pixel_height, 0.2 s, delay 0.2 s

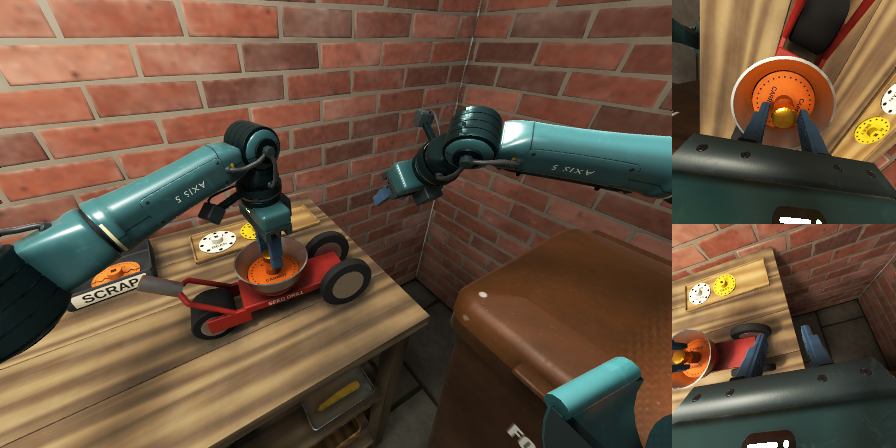R 110 258 472, -31 73 61, 89 0 45, 48. L -123 335 385, -1 100 1, -60 -1 80, 40. Base. Camera 479, 0 57 82, 100 0 0

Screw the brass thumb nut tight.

R390195221 L270254144499567501460 B500500500
